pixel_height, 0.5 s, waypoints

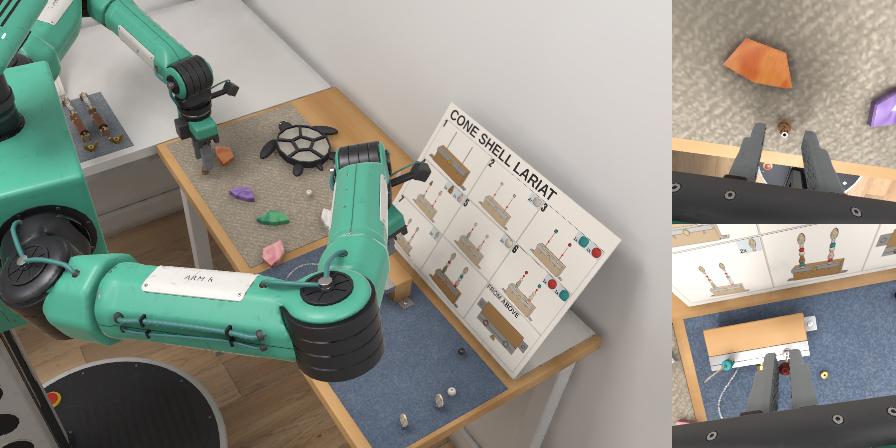R 94 894 861, 23 97 13, 51 -1 -86, 12. L -282 984 1209, 1 100 0, 50 0 -86, 36. Base. Camera 1025, 1 70 72, 100 -1 0

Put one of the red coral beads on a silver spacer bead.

R384259094500500500488 L203158041500500500501 B500500500
